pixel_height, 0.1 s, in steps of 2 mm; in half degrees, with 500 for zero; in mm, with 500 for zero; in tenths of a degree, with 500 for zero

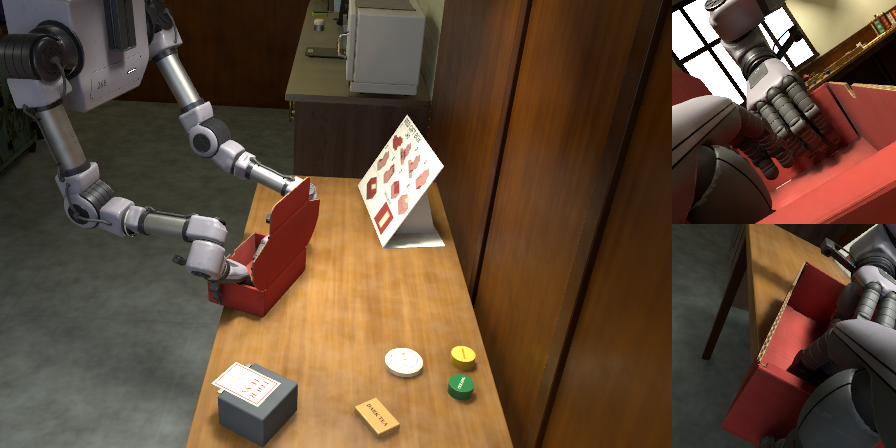R -233 956 1332, -8 99 14, 44 -9 89, 25, tips 15 27 124, 22 67 126, 5 68 125, -13 69 122, -33 71 109. L -146 949 1421, -25 82 -51, 28 57 77, 50, tips 15 -16 124, 24 -81 125, 5 -80 126, -14 -81 121, -35 -81 109. Base. Camera 1763, 2 49 87, 100 -5 0

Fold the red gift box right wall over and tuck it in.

R223293402495500503486t501504499i500500500m500500500r500499500l500498500 L259274405498500502515t497514499i500500500r500500500l500500500 B500500500
